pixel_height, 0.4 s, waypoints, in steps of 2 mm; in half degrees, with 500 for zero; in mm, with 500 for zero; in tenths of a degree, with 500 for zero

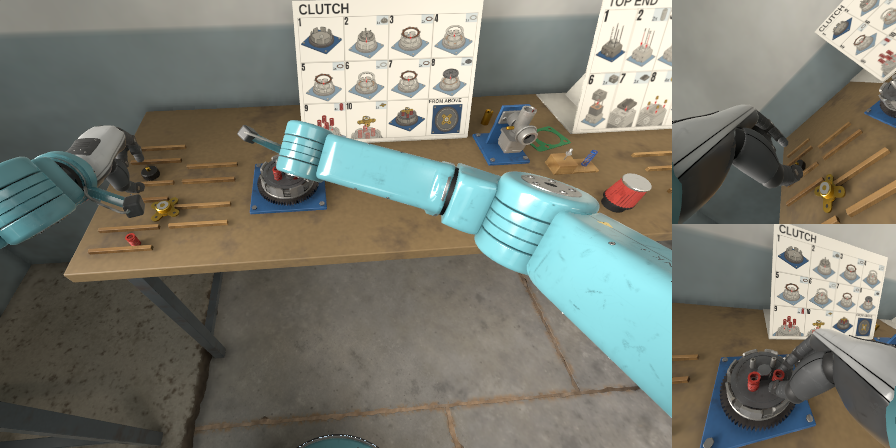R -82 435 473, -41 88 23, 48 0 88, 5, tips 16 34 125, 16 63 125, 7 45 63. L -334 361 393, -9 89 45, 12 45 -88, 22, tips 15 -21 124, 15 -72 125, 6 -43 73. Base. Camera 1301, 0 79 61, 100 0 0

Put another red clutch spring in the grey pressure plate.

R295167438500500500511t500488500i500510500m500499504 L137170470500500500501t500500500i500500501m500500500 B500500500
